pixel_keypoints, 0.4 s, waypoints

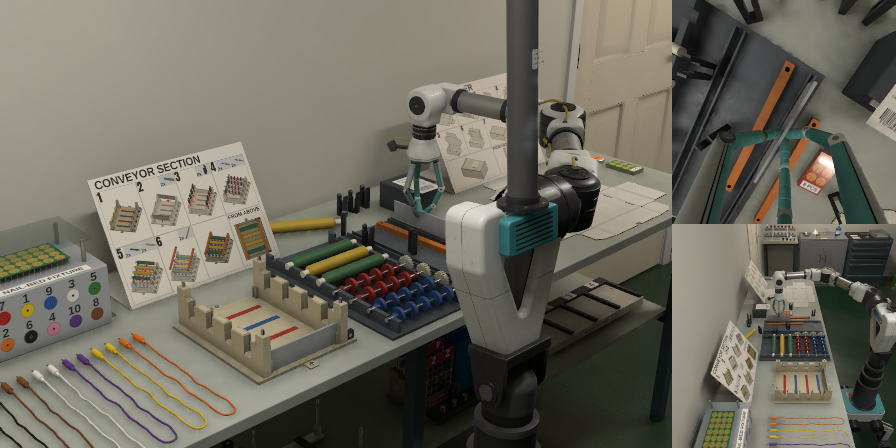R 217 -31 2532, -1 92 40, 75 -26 61, 2, tips 0 -10 199, 5 4 199, -5 4 199. Base. Camera 1033, 1 -92 -39

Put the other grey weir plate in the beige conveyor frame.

R576368475572436477576435474t500506498i495495498m507494497 B500500500
